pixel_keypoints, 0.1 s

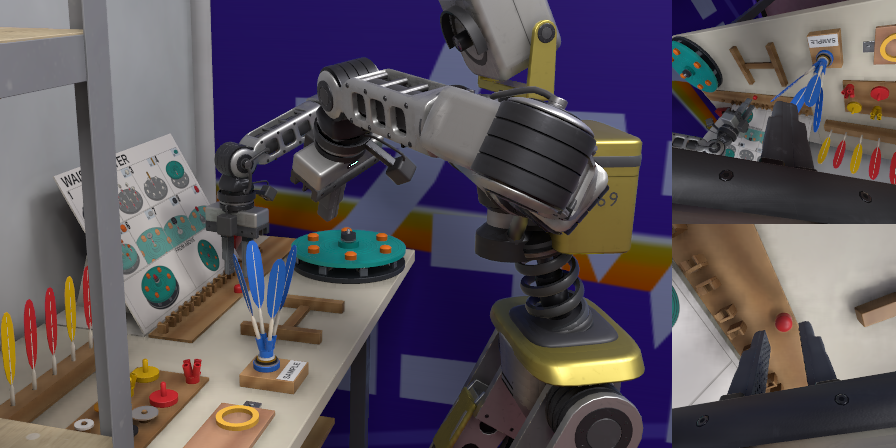R -184 85 1601, -1 96 28, 90 13 -42, 28. L -10 -20 1108, -13 63 77, -71 48 -51, 0. Base. Camera 582, 1 -96 -28

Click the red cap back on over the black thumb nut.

R401493504393580503412586505 L503380500 B500500500
